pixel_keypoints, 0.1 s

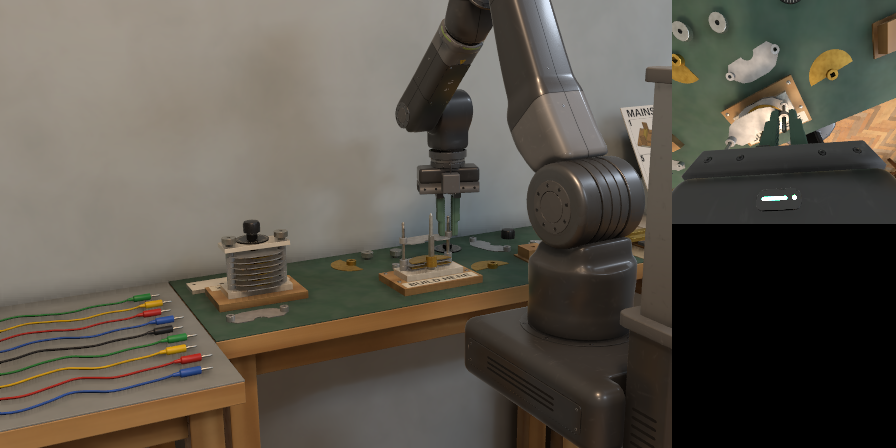R 212 9 1567, 4 97 25, 100 -4 1, 13. Base. Camera 494, -3 -97 -25

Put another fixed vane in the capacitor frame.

R610433504604525504616525504
